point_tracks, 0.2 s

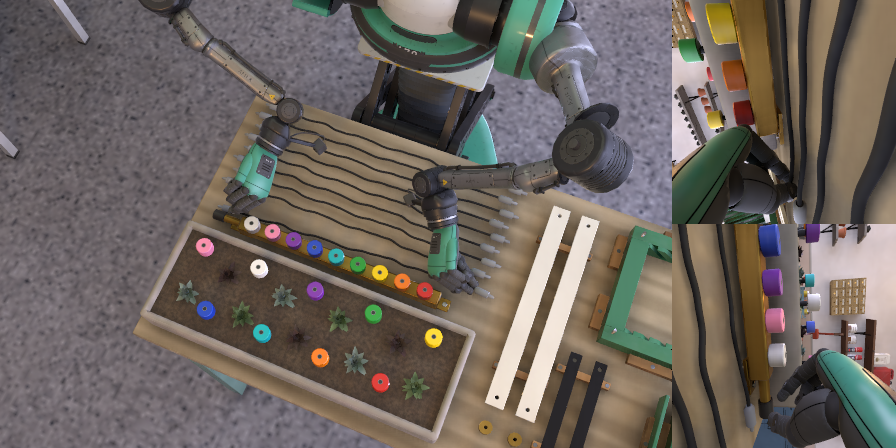R -207 -44 1497, -69 43 58, 5 83 -56, 5, tips 15 32 125, 15 62 126, 7 43 74, -10 41 66, -22 39 59. L 261 121 1440, 72 61 32, 55 -79 27, 0, tips 15 -38 125, 16 -54 126, 6 -44 68, -10 -41 60, -21 -40 54. Base. Camera 1413, -7 -36 -93
0: (270.7, 173.7, 1.427)
1: (233.1, 196.3, 1.504)
2: (232.7, 206.5, 1.490)
3: (0.015, 0.032, 0.125)
4: (0.015, 0.062, 0.126)
5: (0.007, 0.043, 0.074)
6: (-0.010, 0.041, 0.066)
7: (-0.022, 0.039, 0.059)
10: (426.4, 248.0, 1.401)
11: (470.9, 280.6, 1.443)
12: (465.8, 289.0, 1.438)
13: (0.015, -0.038, 0.125)
14: (0.016, -0.054, 0.126)
15: (0.006, -0.044, 0.068)
16: (-0.010, -0.041, 0.060)
17: (-0.021, -0.040, 0.054)
base: (0.000, 0.000, 0.000)

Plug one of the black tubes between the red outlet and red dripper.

0: (270.0, 175.0, 1.442)
1: (235.7, 199.1, 1.522)
2: (235.6, 209.1, 1.508)
3: (0.015, 0.031, 0.125)
7: (-0.021, 0.039, 0.059)
10: (426.9, 248.7, 1.403)
11: (471.2, 281.2, 1.445)
12: (466.1, 289.5, 1.440)
13: (0.016, -0.049, 0.122)
14: (0.018, -0.043, 0.123)
16: (-0.010, -0.041, 0.059)
